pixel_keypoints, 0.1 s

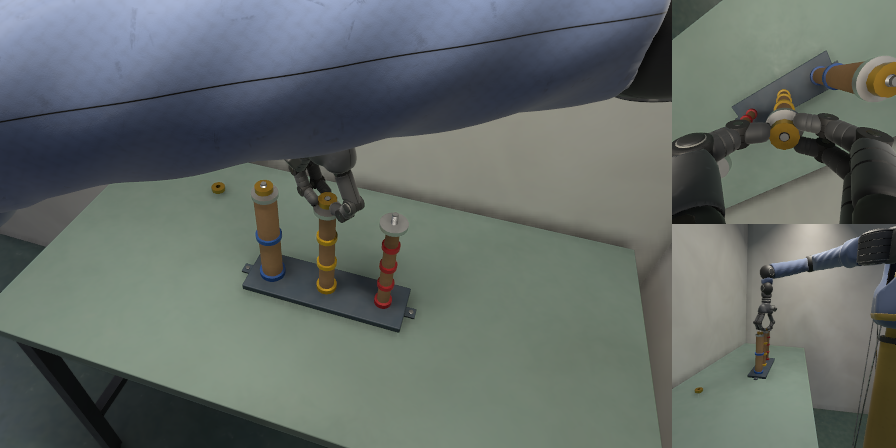R -16 -33 887, -2 70 71, -63 -56 54, 24, tips 0 -26 158, 15 20 160, -15 22 159. Base. Camera 859, 2 -71 -71

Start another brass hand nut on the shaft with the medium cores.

R492390502493479504489463500t500507497i500496498m500494498 B500500500
